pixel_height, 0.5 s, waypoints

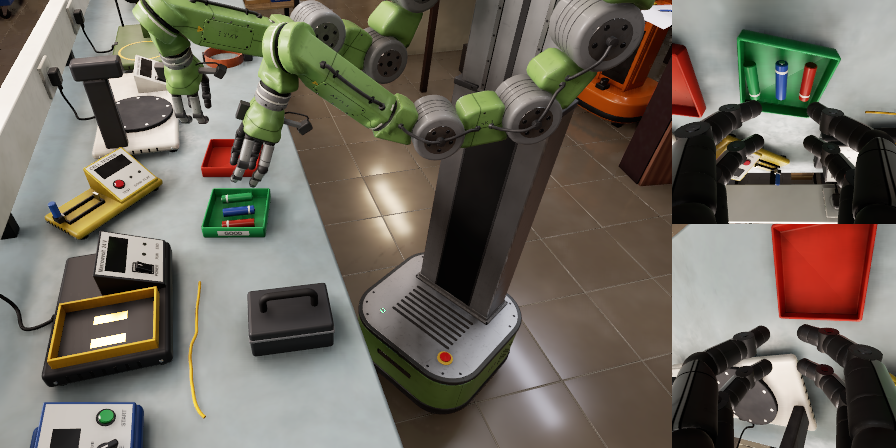R -305 533 977, 1 93 36, -3 36 -93, 24, tips 18 -20 146, 18 20 147, -18 20 147, -18 -20 147. L -173 544 767, -40 91 -8, 18 0 -98, 41, tips 18 28 147, 18 -28 147, -18 -28 147, -18 28 147. Camera 664, 1 67 75, 100 -1 0

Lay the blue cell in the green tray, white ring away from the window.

done
